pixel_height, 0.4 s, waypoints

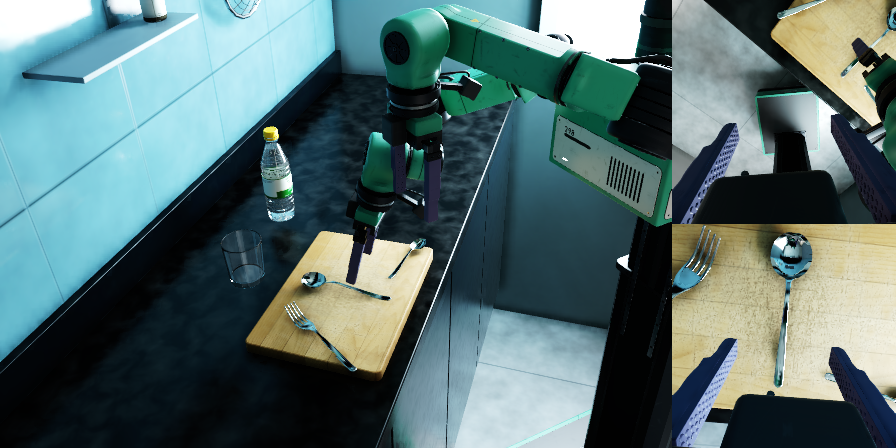R -8 715 951, -22 97 8, 35 0 94, 80. L 77 497 806, 0 100 0, -40 0 91, 80. Camera 813, -4 55 83, 100 7 0

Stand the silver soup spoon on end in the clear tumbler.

R362269080503500508458 L414197316500500500500
